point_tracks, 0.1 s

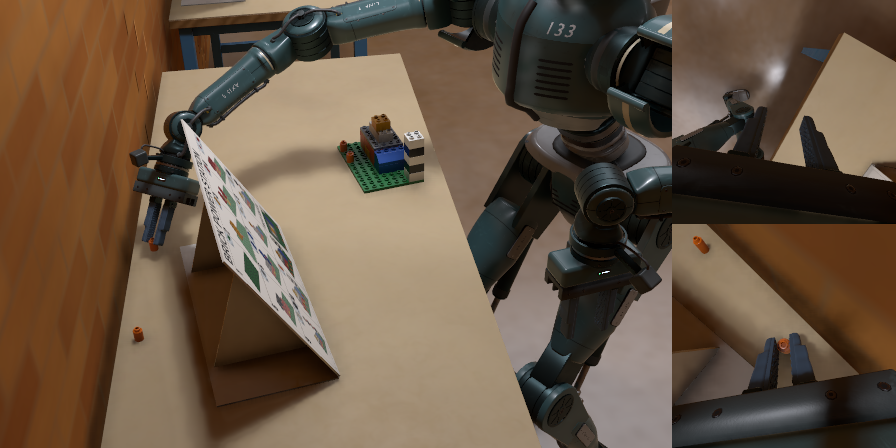R -334 25 1623, -25 97 -2, -90 -23 38, 14. L 334 134 1191, 5 81 58, -96 20 -20, 39. Base. Camera 977, -4 -82 -58
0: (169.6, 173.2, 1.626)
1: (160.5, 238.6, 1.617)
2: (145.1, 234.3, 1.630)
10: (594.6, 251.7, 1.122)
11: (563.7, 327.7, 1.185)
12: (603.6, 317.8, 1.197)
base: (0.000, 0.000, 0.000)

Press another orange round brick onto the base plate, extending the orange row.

0: (169.4, 159.2, 1.616)
1: (160.1, 224.8, 1.609)
2: (147.1, 221.5, 1.619)
10: (594.8, 251.6, 1.122)
11: (563.9, 327.6, 1.185)
12: (603.8, 317.7, 1.197)
